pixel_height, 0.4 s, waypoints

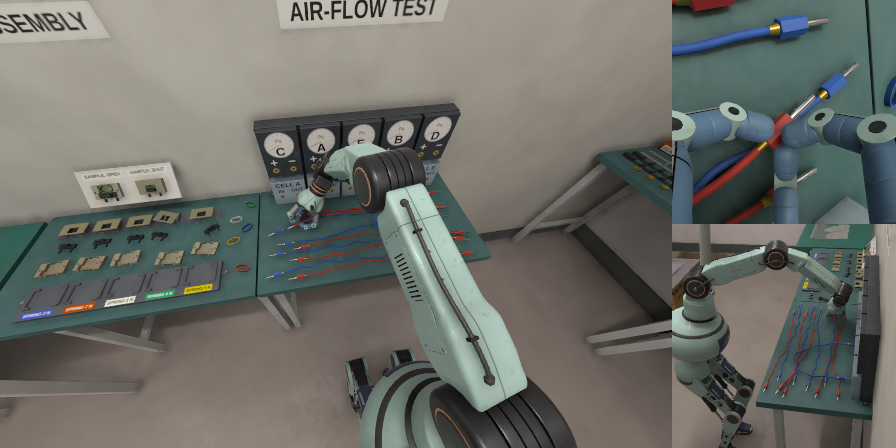R -145 669 488, -53 79 -31, -78 -31 54, 9, tips 0 -16 132, 7 4 131, -11 8 132. Base. Head -10 54. Camera 693, 0 81 59, 100 0 0

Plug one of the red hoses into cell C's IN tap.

R294228010500500500498t500501499i500500500m501498499 B500500500 E499499
